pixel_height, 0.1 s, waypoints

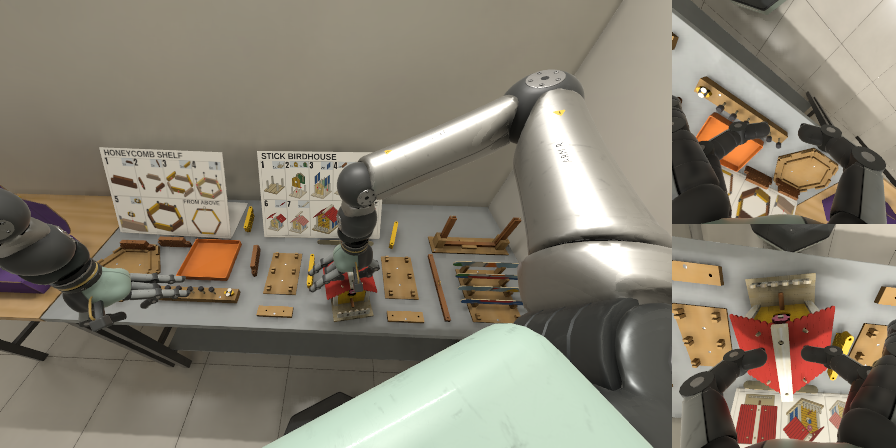R 40 563 319, 0 100 2, -99 0 -15, 33, tips 0 -26 129, 23 103 129, 0 25 130, -23 102 129. L -439 517 209, 0 100 0, -83 0 -56, 28, tips 0 24 129, 23 -103 129, 0 -22 130, -23 -101 131. Base. Camera 681, 0 74 67, 100 0 0

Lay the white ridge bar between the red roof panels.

R351271149499499500525t500486509i500499500m500514509r500500500 L135311163500499500501t500501500i500501501m500500500r500498498 B500500500
